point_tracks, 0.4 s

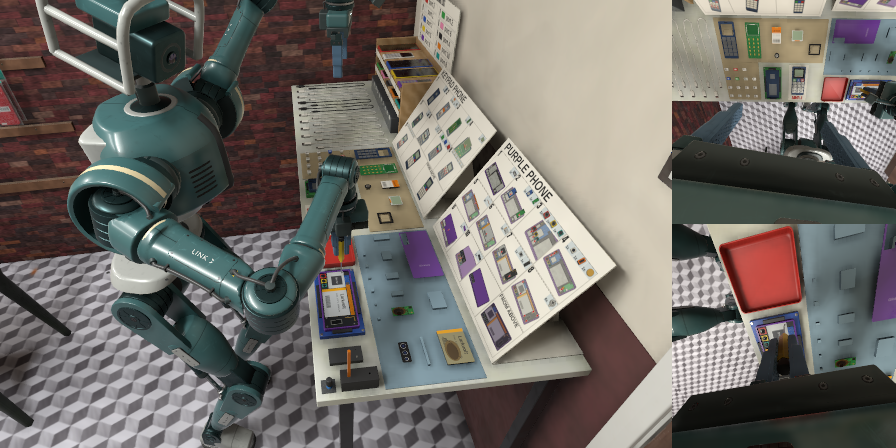R 12 56 978, 1 76 65, 99 -10 9, 13. L 11 -385 1025, 2 76 65, -11 65 -75, 110. Base. Camera 776, -2 -76 -65
0: (339.7, 206.2, 0.899)
1: (332.9, 248.4, 0.976)
2: (347.2, 246.9, 0.979)
10: (338.8, 6.7, 0.947)
11: (336.6, 71.9, 0.976)
12: (342.0, 51.9, 1.074)
base: (0.000, 0.000, 0.000)

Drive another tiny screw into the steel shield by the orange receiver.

0: (339.7, 205.2, 0.899)
1: (337.8, 249.5, 0.970)
2: (342.4, 244.2, 0.983)
10: (338.7, 6.7, 0.947)
11: (336.5, 71.9, 0.976)
12: (342.0, 51.9, 1.074)
